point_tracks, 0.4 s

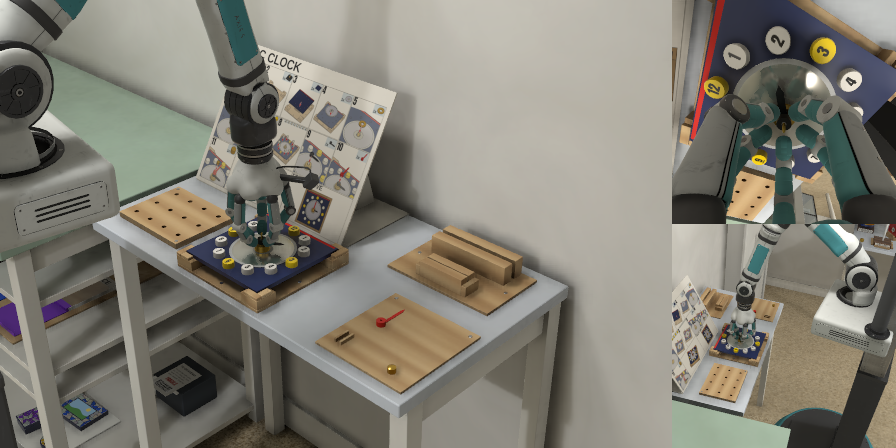R -131 17 1712, 2 87 50, -95 17 -25, 26, tips 0 -21 146, 20 -6 146, 12 17 146, -12 17 146, -20 -6 146. Base. Camera 923, -1 -87 -49
0: (255.8, 171.6, 1.652)
1: (272.6, 230.7, 1.717)
2: (247.3, 235.1, 1.706)
3: (0.000, -0.021, 0.146)
4: (0.020, -0.006, 0.146)
5: (0.012, 0.017, 0.146)
6: (-0.012, 0.017, 0.146)
7: (-0.020, -0.006, 0.146)
base: (0.000, 0.000, 0.000)

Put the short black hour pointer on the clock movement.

0: (255.9, 174.1, 1.654)
1: (272.2, 232.3, 1.722)
2: (247.8, 238.4, 1.705)
4: (0.020, -0.007, 0.146)
7: (-0.021, -0.007, 0.146)
